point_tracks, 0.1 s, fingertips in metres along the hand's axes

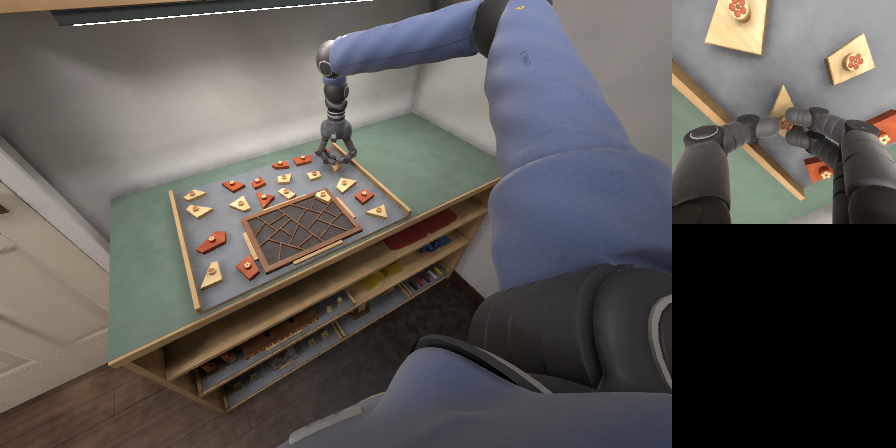R 1 -238 1004, 0 68 73, -98 -13 12, 5, tips 0 -16 158, 15 10 160, -15 12 161. Base. Camera 1434, 0 -69 -73
0: (335.3, 132.3, 0.916)
1: (338.5, 161.7, 1.002)
2: (332.2, 161.1, 1.005)
3 thumb: (0.000, -0.016, 0.158)
4 index: (0.015, 0.010, 0.160)
5 middle: (-0.015, 0.012, 0.161)
base: (0.000, 0.000, 0.000)

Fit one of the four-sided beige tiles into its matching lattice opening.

0: (335.4, 128.2, 0.905)
1: (338.2, 158.2, 0.992)
2: (332.6, 157.7, 0.994)
3 thumb: (0.000, -0.014, 0.158)
4 index: (0.015, 0.009, 0.159)
5 middle: (-0.015, 0.010, 0.160)
